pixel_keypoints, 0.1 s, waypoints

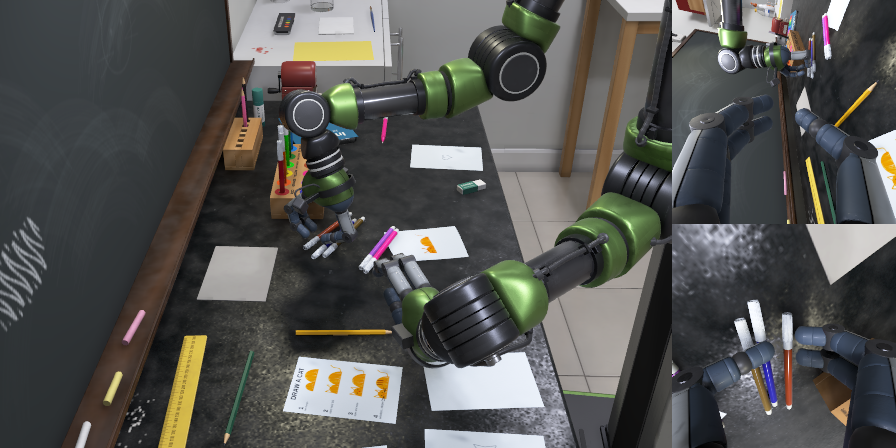R -34 26 1304, -19 75 63, -82 -47 32, 18, tips 0 -17 128, 12 18 131, -12 18 131. L 71 78 976, -33 -37 87, 13 89 43, 22, tips 0 20 146, 12 -19 147, -12 -18 146. Base. Camera 734, -2 -84 -54

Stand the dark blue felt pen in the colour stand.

R484451486482542486462524487t500498502i500500500m500500500 L593654500555606499551570501t500499500i500500500m500500500 B500501500
